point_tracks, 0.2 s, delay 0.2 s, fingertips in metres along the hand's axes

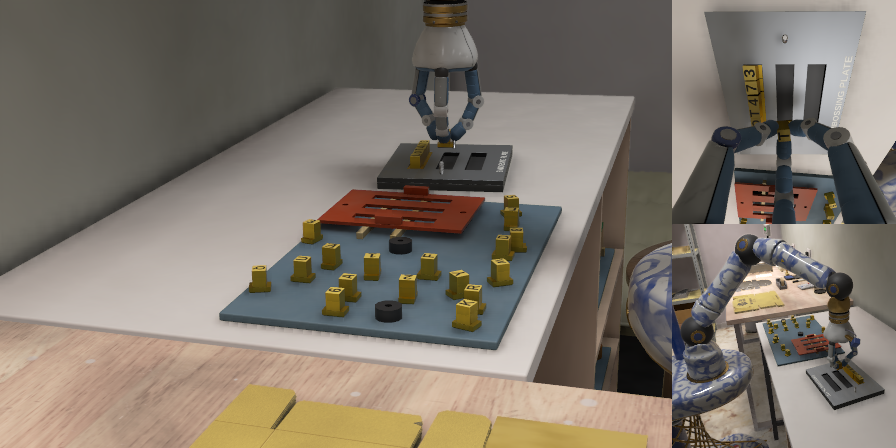R 152 -129 1469, 3 95 31, 73 19 -65, 12, tips 0 -15 146, 13 7 146, -10 6 145. Base. Camera 395, -3 -95 -31
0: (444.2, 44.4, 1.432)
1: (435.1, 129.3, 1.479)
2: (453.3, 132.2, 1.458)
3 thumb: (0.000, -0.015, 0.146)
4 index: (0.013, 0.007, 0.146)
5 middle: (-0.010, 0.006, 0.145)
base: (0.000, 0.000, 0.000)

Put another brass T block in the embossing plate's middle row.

0: (441.7, 57.1, 1.426)
1: (439.0, 140.4, 1.478)
2: (449.5, 143.0, 1.464)
3 thumb: (0.000, -0.008, 0.143)
4 index: (0.005, -0.001, 0.141)
5 middle: (-0.005, 0.003, 0.142)
